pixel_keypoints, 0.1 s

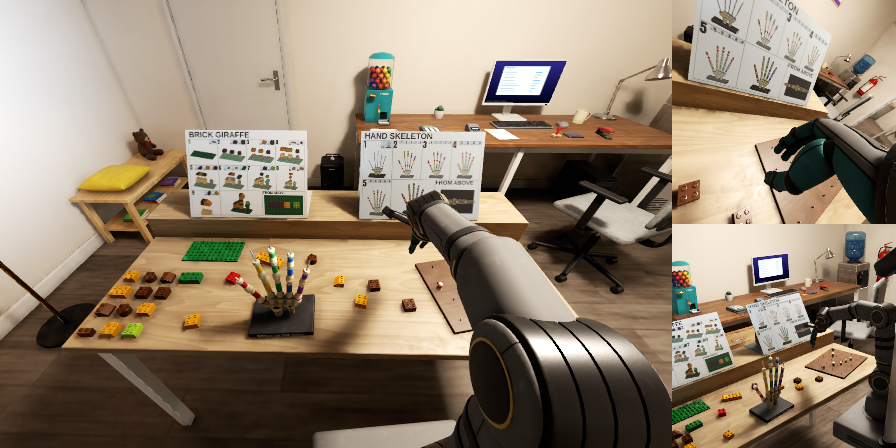R 204 57 664, -15 69 70, 71 -42 56, 24, tips 13 21 104, 21 57 105, 5 58 106. Base. Camera 1415, 0 -79 -62

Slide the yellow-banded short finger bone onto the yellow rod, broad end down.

R619490550595543549602533539t500500500i500500500m500499500 B500500500
